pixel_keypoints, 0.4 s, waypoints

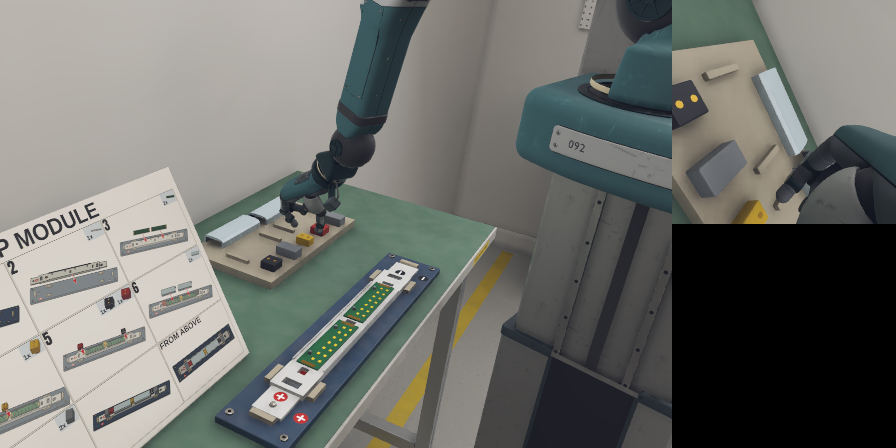R -59 1 1245, 11 71 70, -91 -22 36, 23, tips 15 20 125, 15 73 125, 6 44 74. Base. Camera 606, 9 -90 -43

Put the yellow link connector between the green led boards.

R463428508477501508461493507t500500500i501500500m500500500
